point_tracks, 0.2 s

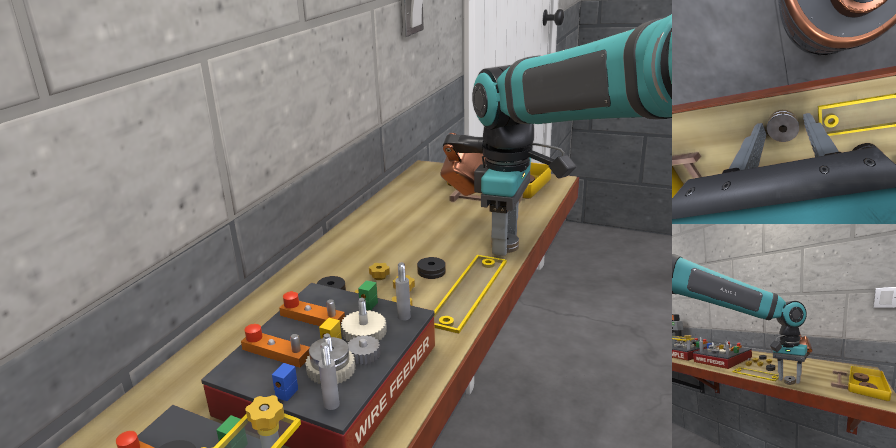R 262 22 975, 9 90 42, -46 41 -78, 54. Camera 1350, -9 -90 -42
0: (505.9, 164.2, 0.924)
1: (509.6, 227.0, 1.004)
2: (497.7, 247.5, 0.946)

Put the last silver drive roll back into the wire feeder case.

0: (506.1, 164.2, 0.925)
1: (506.7, 232.2, 0.989)
2: (501.2, 241.7, 0.962)
